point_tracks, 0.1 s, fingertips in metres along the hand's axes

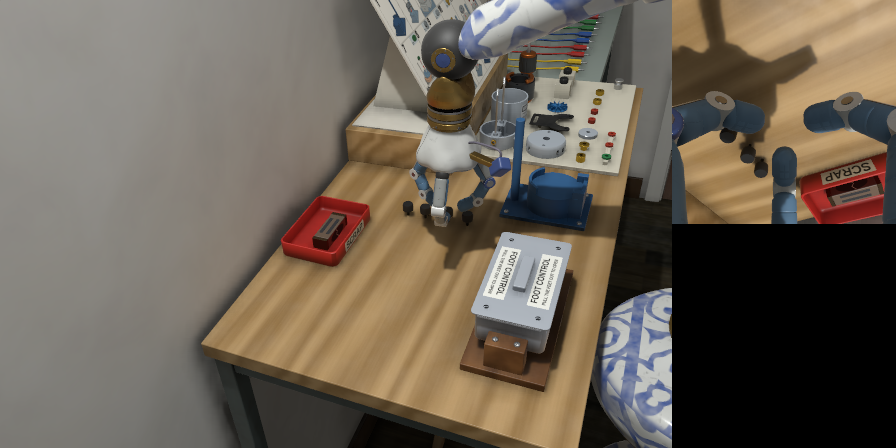R 167 -18 954, 9 81 59, -98 17 -9, 30, tips 0 -23 133, 20 11 133, -20 12 133. Base. Camera 638, -10 -80 -59
0: (447.9, 140.4, 0.884)
1: (462.6, 208.4, 0.956)
2: (430.2, 214.0, 0.952)
3 thumb: (0.000, -0.023, 0.133)
4 index: (0.020, 0.011, 0.133)
5 middle: (-0.020, 0.012, 0.133)
base: (0.000, 0.000, 0.000)

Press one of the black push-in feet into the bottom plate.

0: (431.9, 135.8, 0.919)
1: (446.1, 200.1, 0.995)
2: (416.7, 207.9, 0.985)
